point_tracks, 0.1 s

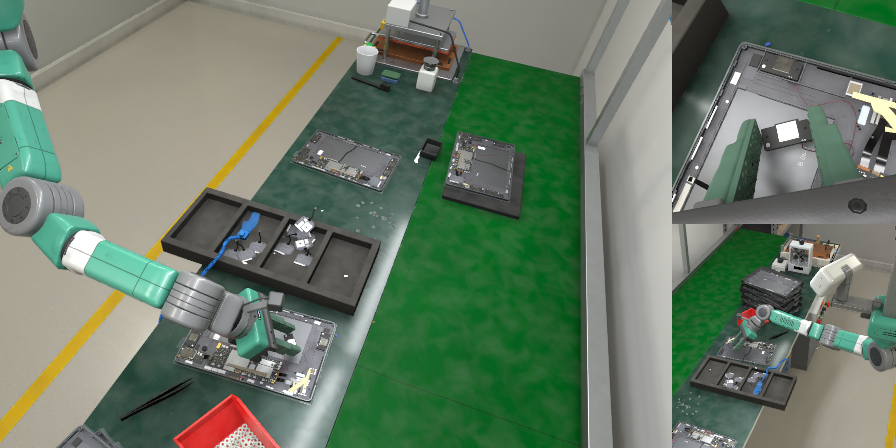R -84 209 880, 58 42 70, 27 70 -65, 36. Base. Camera 807, 8 -70 -71
0: (241.6, 319.3, 0.796)
1: (285.7, 325.0, 0.898)
2: (292.2, 351.5, 0.862)
base: (0.000, 0.000, 0.000)

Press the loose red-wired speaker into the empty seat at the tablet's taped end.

0: (251.4, 316.6, 0.799)
1: (297.6, 329.5, 0.892)
2: (299.5, 354.9, 0.856)
